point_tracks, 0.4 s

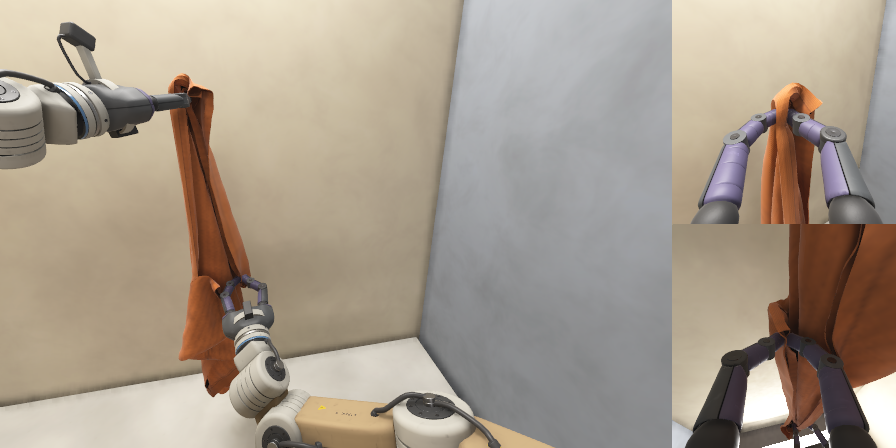R -210 128 566, -41 -48 78, -91 14 -39, 0, tips 0 -7 147, 0 8 148. L -269 -214 433, 23 -50 83, 97 7 -23, 0, tips 0 7 147, 0 -10 148. Base. Head -14 18. Camera 1636, 0 -95 -32
0: (248.7, 322.4, 0.473)
1: (245.7, 279.3, 0.570)
2: (236.3, 281.3, 0.562)
3: (0.000, -0.007, 0.147)
4: (0.000, 0.008, 0.148)
10: (109.9, 106.3, 0.333)
11: (183.1, 98.0, 0.431)
12: (173.4, 98.4, 0.435)
13: (0.000, 0.007, 0.147)
14: (0.000, -0.010, 0.148)
base: (0.000, 0.000, 0.000)
head: (-0.250, 0.321)

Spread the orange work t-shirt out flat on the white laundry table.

0: (258.2, 318.8, 0.473)
1: (252.6, 277.0, 0.570)
2: (243.4, 279.4, 0.562)
3: (0.000, 0.029, 0.120)
4: (0.000, -0.041, 0.105)
10: (106.7, 106.9, 0.331)
11: (181.4, 99.9, 0.430)
12: (171.7, 100.3, 0.435)
13: (0.000, -0.030, 0.121)
14: (0.000, 0.040, 0.106)
